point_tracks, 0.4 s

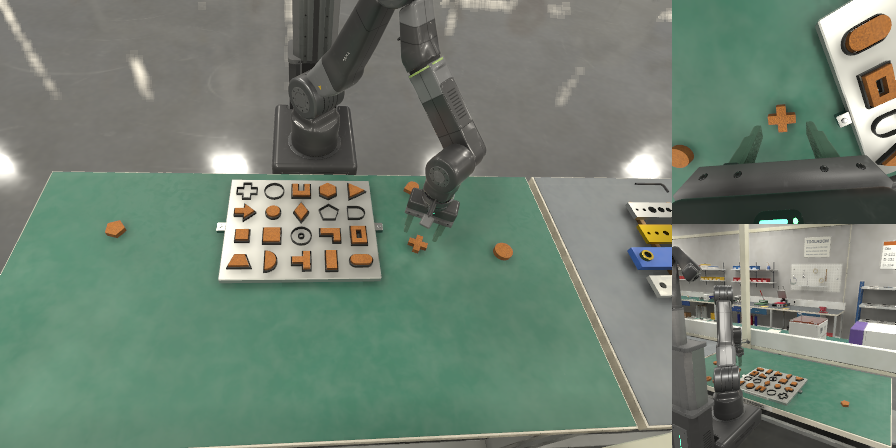R 213 19 988, -8 59 80, -94 -32 14, 63. Base. Camera 853, 7 -59 -80
0: (434.0, 199.8, 0.891)
1: (436.7, 235.8, 0.982)
2: (404.6, 225.2, 0.993)
base: (0.000, 0.000, 0.000)

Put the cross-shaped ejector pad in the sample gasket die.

0: (434.8, 200.4, 0.892)
1: (437.8, 236.4, 0.982)
2: (405.7, 225.8, 0.995)
